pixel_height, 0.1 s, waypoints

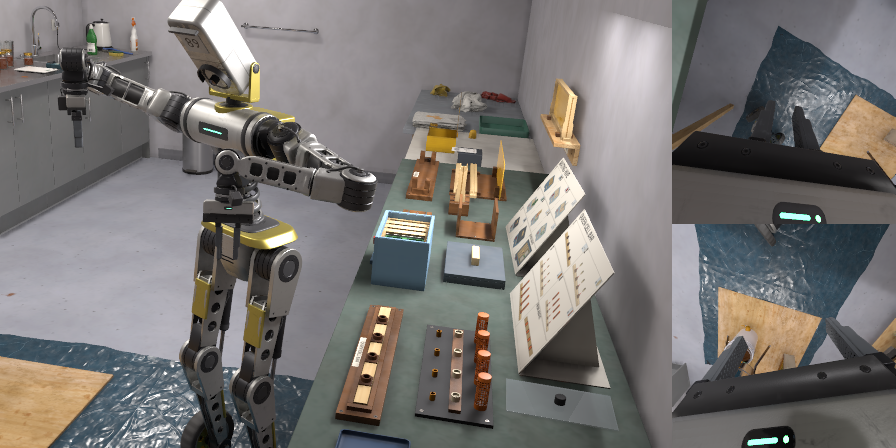R -670 482 1911, 0 100 0, 34 0 -94, 110. L -208 632 1516, 1 97 -24, -100 0 -7, 25. Base. Camera 810, 2 34 94, 100 -6 0

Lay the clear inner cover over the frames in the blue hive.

R077137328500499500500 L227253178500499499500 B535502563
